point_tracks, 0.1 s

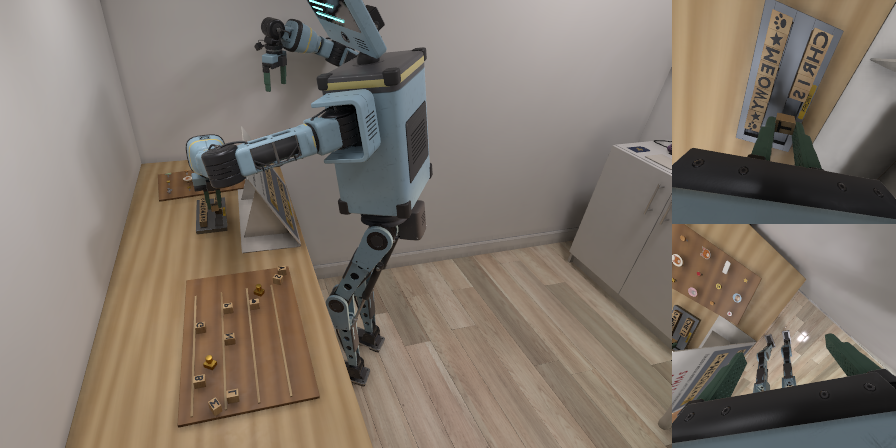R -240 -558 1708, -2 83 56, 40 -50 77, 110. L -425 -68 1490, -2 83 55, 94 -18 30, 24. Base. Camera 849, 2 -83 -56
0: (273.3, 52.0, 1.641)
1: (266.5, 87.8, 1.658)
2: (283.1, 79.6, 1.758)
10: (208.1, 172.8, 1.424)
11: (219.6, 202.6, 1.497)
12: (206.7, 204.7, 1.484)
base: (0.000, 0.000, 0.000)

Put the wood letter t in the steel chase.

0: (273.4, 51.8, 1.641)
1: (266.6, 87.7, 1.658)
2: (283.1, 79.5, 1.757)
10: (210.5, 172.6, 1.442)
11: (221.0, 202.4, 1.513)
12: (209.9, 203.7, 1.505)
